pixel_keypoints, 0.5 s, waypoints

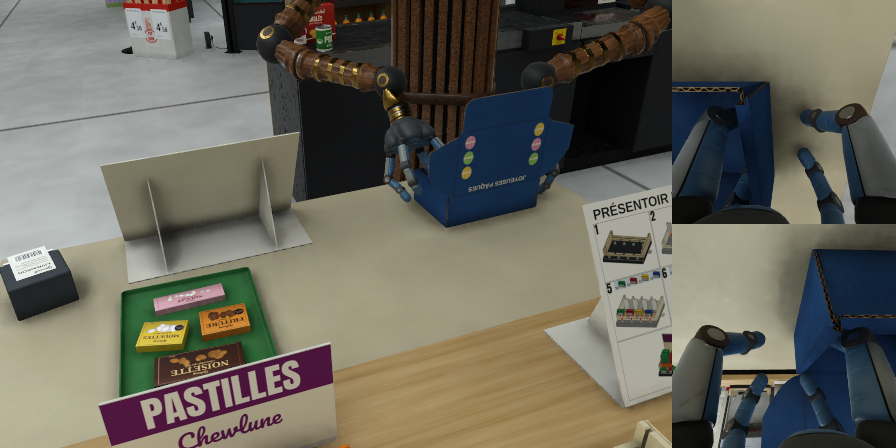R 216 -87 1467, 29 95 -15, 83 -32 -46, 79, tips 0 -49 178, 57 5 180, 0 49 179, -49 0 179. L 494 -105 1605, 0 88 48, 42 -43 80, 73, tips 0 45 179, 47 -4 180, 2 -48 180, -44 0 179. Base. Camera 735, -5 -87 -49

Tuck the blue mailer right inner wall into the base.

R565381492566459490601438499t500500500i473487492m500500500r500500500 L691381505688435501683453509t500499500i491514498m491510498r500501499 B500500500
